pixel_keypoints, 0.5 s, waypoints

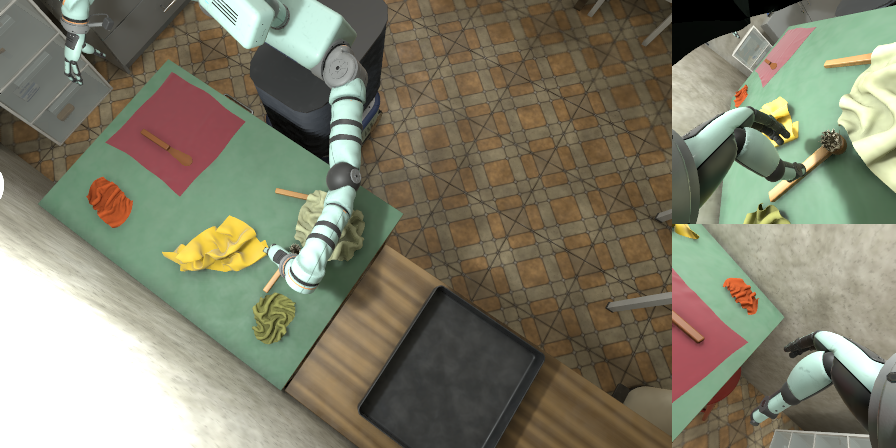R -677 -430 1222, 1 25 97, -57 80 -20, 81, tips 13 -10 103, 18 89 104, 3 90 105. L -144 93 1197, 0 24 97, 83 55 -13, 40, tips 12 -13 105, 18 -65 105, 3 -65 106. Base. Camera 1245, -1 -25 -97

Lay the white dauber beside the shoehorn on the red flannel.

R230225500 L444545544457564540442548539t500500500i500500500 B500500500
